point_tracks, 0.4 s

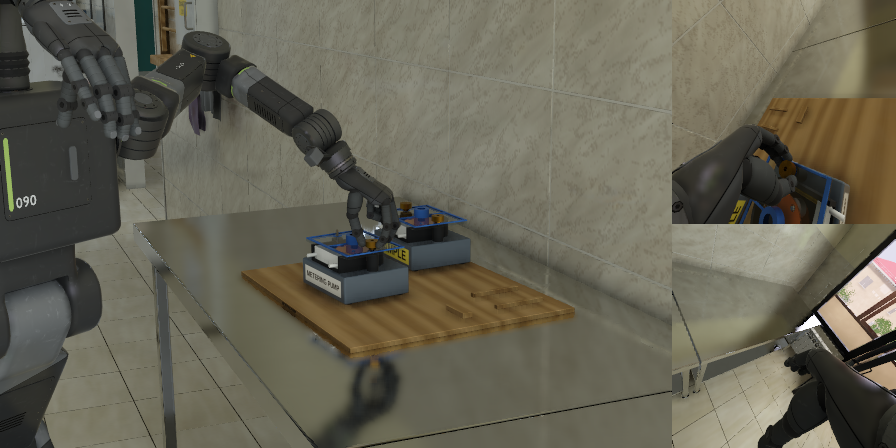R -270 -114 1199, 2 97 24, 77 14 -63, 96, tips 15 -12 123, 21 106 124, 4 106 125, -13 107 122, -28 104 102. L 65 30 1972, 1 97 24, -97 -5 22, 18, tips 16 -31 124, 23 -64 125, 6 -64 125, -10 -40 59, -21 -40 54. Camera 616, -2 -97 -23
0: (86.9, 12.5, 1.170)
1: (63.5, 117.4, 1.235)
2: (128.2, 125.2, 1.162)
3: (0.015, -0.012, 0.123)
4: (0.021, 0.106, 0.124)
5: (0.004, 0.106, 0.125)
6: (-0.013, 0.107, 0.122)
7: (-0.028, 0.104, 0.102)
10: (370.1, 175.5, 1.943)
11: (360.3, 238.7, 1.976)
12: (380.3, 239.7, 1.968)
13: (0.016, -0.031, 0.124)
14: (0.023, -0.064, 0.125)
15: (0.006, -0.064, 0.125)
16: (-0.010, -0.040, 0.059)
17: (-0.021, -0.040, 0.054)

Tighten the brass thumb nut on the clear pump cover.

0: (86.6, 12.5, 1.170)
1: (63.3, 117.5, 1.235)
2: (128.1, 125.2, 1.162)
10: (370.5, 174.9, 1.944)
11: (365.7, 237.5, 1.980)
12: (375.9, 239.4, 1.966)
13: (0.014, -0.037, 0.122)
14: (0.023, -0.059, 0.124)
15: (0.006, -0.060, 0.124)
16: (-0.010, -0.042, 0.056)
17: (-0.021, -0.041, 0.052)
